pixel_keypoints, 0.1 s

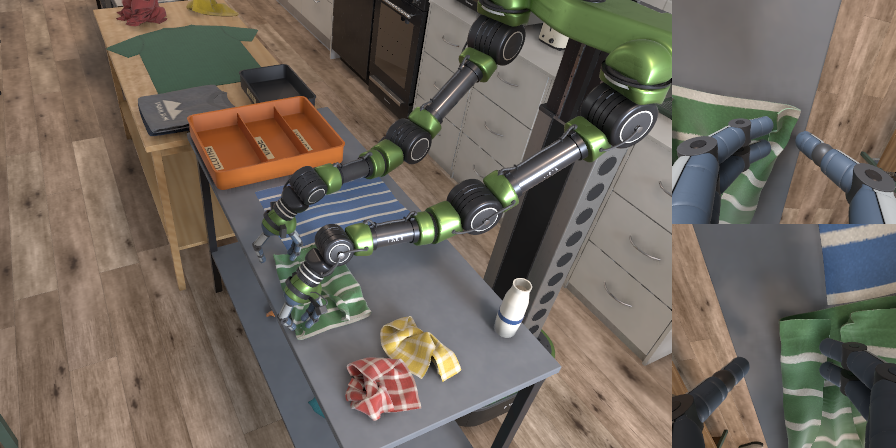R -159 85 1478, -11 77 63, 93 -14 33, 63, tips 0 -40 146, 12 40 147, -12 39 147. L -87 236 1311, -11 77 63, -85 26 -46, 20, tips 0 19 145, 12 -18 147, -12 -19 147. Base. Camera 1083, 5 -75 -65

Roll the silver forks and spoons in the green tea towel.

R443500504424553503456546505t500500500i500500500m500500500 L465599506453655504470645506t500501500i500499500m500500500 B500500500
